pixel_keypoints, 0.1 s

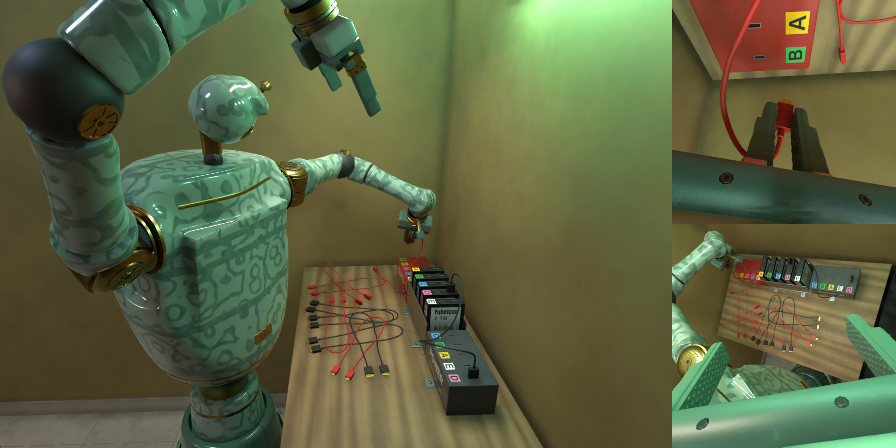R 25 -206 593, 41 56 72, 47 55 -69, 110. L 269 53 1383, -4 62 78, -97 -21 12, 15. Base. Camera 700, -2 -94 -34

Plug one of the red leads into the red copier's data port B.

R481197500 L579493506571525503577525505
